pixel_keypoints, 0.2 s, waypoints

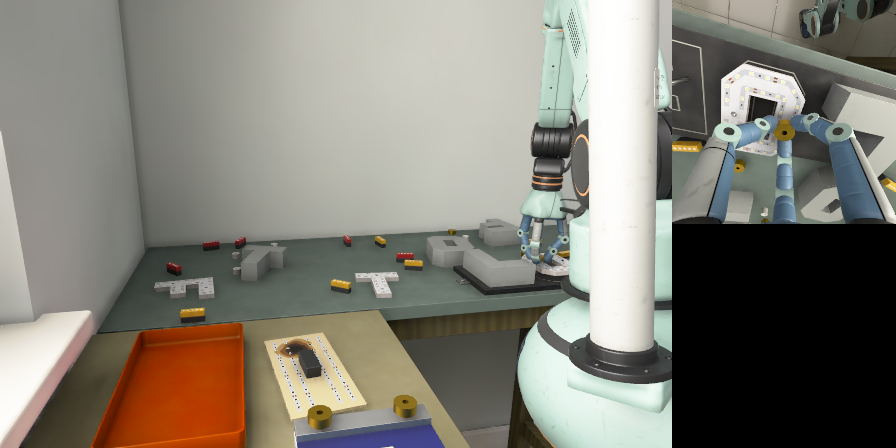R 445 70 1044, 0 97 26, -100 -2 7, 19, tips 0 -17 147, 16 8 147, -15 10 146. Base. Camera 381, 0 -97 -25

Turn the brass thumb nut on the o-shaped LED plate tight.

R705466500705547495694544505t500512494i485492492m512491493 B500500500
